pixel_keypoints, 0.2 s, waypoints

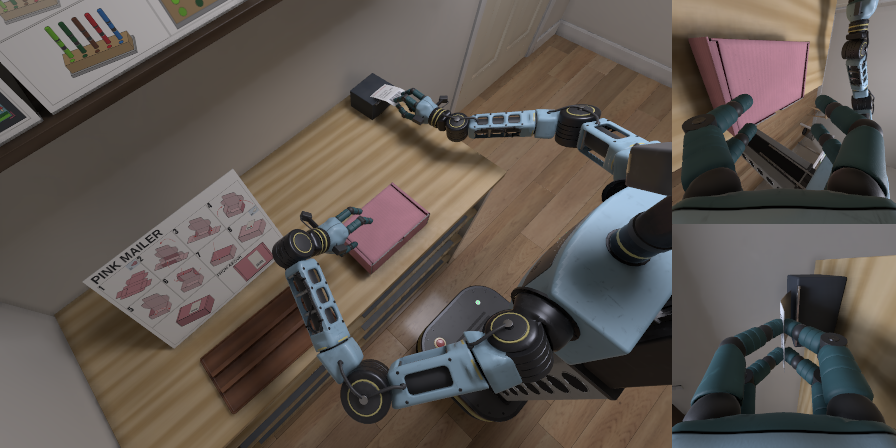R 215 -414 1171, -69 -55 46, 16 51 84, 0, tips 19 -5 129, 19 4 130, -19 4 131, -19 -5 130. L 50 12 894, 63 -18 76, 42 -74 -53, 64, tips 18 40 131, 19 -40 131, -19 -40 131, -19 40 131. Base. Camera 1774, -8 -45 -89

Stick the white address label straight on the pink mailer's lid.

R600324458569303469570310468t500527480i500461462m500459461r500542461 L488521501526485498510524503t500500500i500499500m500500500r500499500 B500500500
